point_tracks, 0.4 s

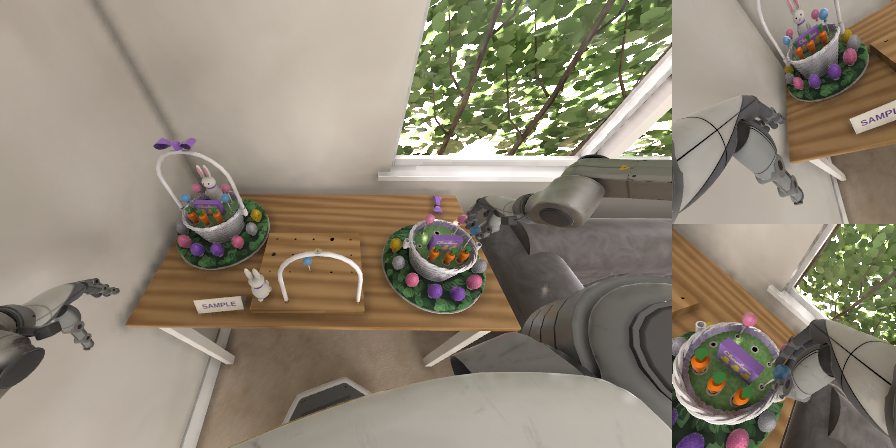R 400 16 651, -2 66 75, -12 -75 65, 23, tips 15 31 135, 25 69 136, 7 70 135, -10 45 66. L -543 211 525, 0 66 75, 30 72 -63, 104, tips 9 10 133, 25 -112 135, 6 -113 135, -11 -113 131. Base. Head -17 49. Camera 720, 0 -66 -75
0: (497.9, 197.5, 0.560)
1: (478.6, 234.5, 0.637)
2: (470.8, 223.1, 0.665)
3: (0.015, 0.031, 0.135)
4: (0.025, 0.069, 0.136)
5: (0.007, 0.070, 0.135)
6: (-0.010, 0.045, 0.066)
10: (51.1, 292.5, 0.435)
11: (89.7, 342.7, 0.486)
12: (108.7, 290.3, 0.564)
13: (0.009, 0.010, 0.133)
14: (0.025, -0.112, 0.135)
15: (0.006, -0.113, 0.135)
16: (-0.011, -0.113, 0.131)
base: (0.000, 0.000, 0.000)
head: (-0.298, 0.851)

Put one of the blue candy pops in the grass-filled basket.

0: (496.3, 200.4, 0.569)
1: (475.7, 234.6, 0.650)
2: (470.7, 227.3, 0.668)
3: (0.016, 0.035, 0.134)
4: (0.026, 0.067, 0.135)
5: (0.007, 0.068, 0.135)
6: (-0.010, 0.044, 0.067)
10: (51.2, 292.3, 0.435)
11: (89.9, 342.6, 0.487)
12: (108.8, 290.2, 0.564)
head: (-0.296, 0.851)
